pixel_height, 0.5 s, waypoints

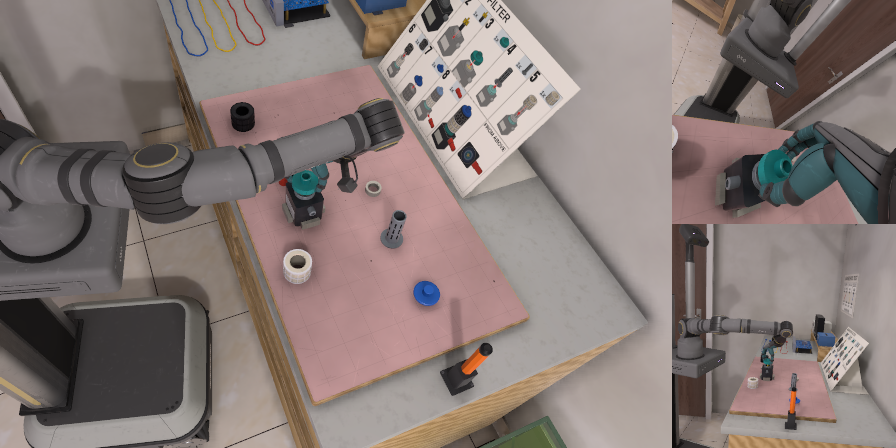R 11 745 571, 0 100 1, -91 0 41, 41, tips 13 12 105, 18 65 105, 3 66 106. Camera 856, 8 84 54, 100 -9 0

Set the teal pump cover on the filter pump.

R304186093500500500485t501517497i499489498m500493499
